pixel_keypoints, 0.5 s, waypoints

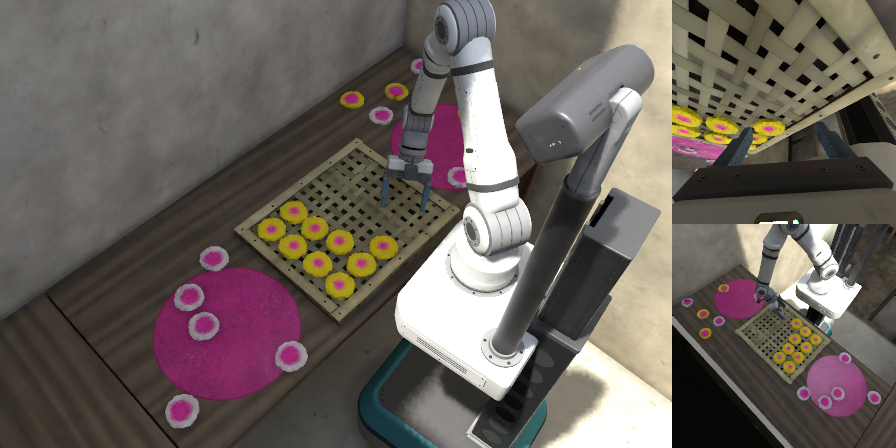R 173 -49 1622, -12 94 33, 99 11 4, 90. Base. Camera 1360, 1 -60 -80

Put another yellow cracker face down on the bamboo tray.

R608347521578390555617402553
